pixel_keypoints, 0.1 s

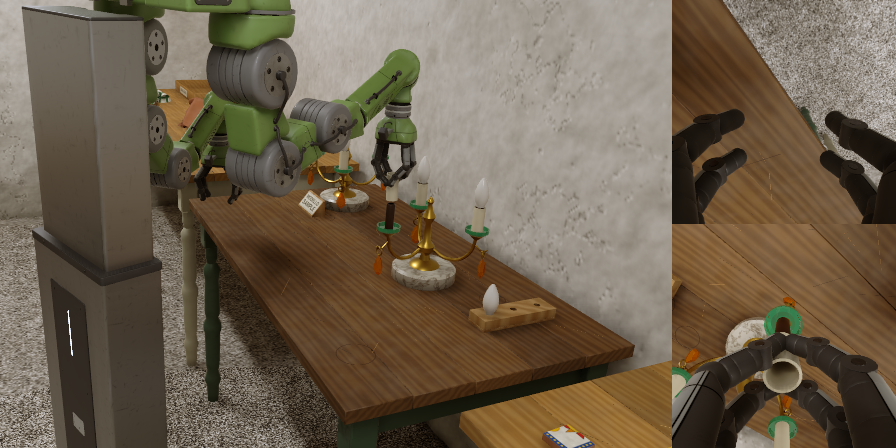R 133 -106 1592, -5 94 34, -90 -19 39, 0, tips 20 -4 147, 18 7 147, -18 0 145, -18 -6 145. L -329 -78 1900, -5 94 34, -98 -12 17, 63, tips 19 40 147, 18 -39 146, -18 -40 147, -18 40 146. Base. Camera 722, 5 -94 -34

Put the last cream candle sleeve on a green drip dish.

R559362502t499510496i500485494m500490495r500509496 L383395500368455500398459500t500499500i500500500m500500500r500500500
